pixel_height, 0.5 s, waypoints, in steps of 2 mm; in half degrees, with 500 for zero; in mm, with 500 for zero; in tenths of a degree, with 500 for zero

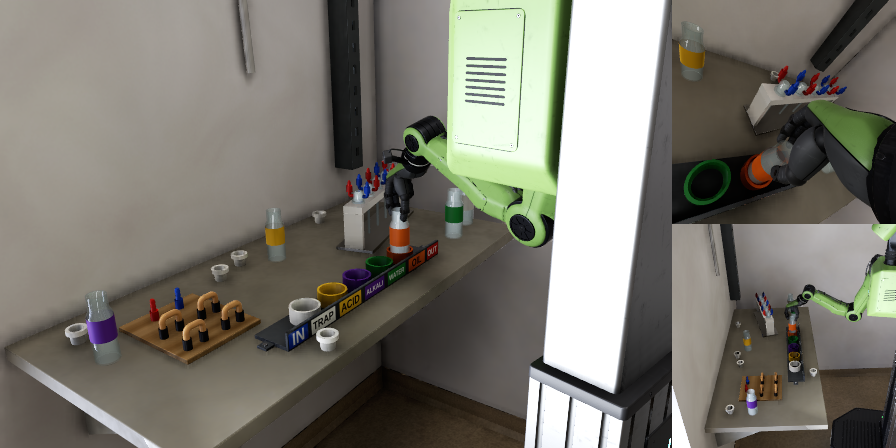R 125 435 1304, -1 100 0, -27 -1 96, 35, tips 14 22 124, 24 71 125, 6 72 125, -10 43 56. Base. Camera 1344, -1 33 94, 100 4 0

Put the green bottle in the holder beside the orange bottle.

R398204464500501499508t501496500i500504500m500503500r500497509 B500500500
